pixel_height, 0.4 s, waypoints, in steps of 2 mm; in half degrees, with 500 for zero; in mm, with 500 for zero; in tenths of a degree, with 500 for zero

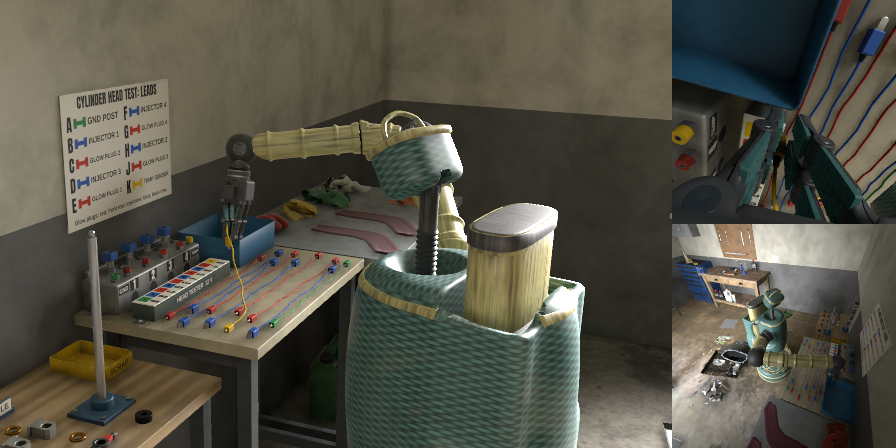R -268 649 2171, -9 97 -22, 93 0 -37, 13. Base. Camera 1561, 1 27 96, 100 -2 0

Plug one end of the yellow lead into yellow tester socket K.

R216239446486500506487 B500500500
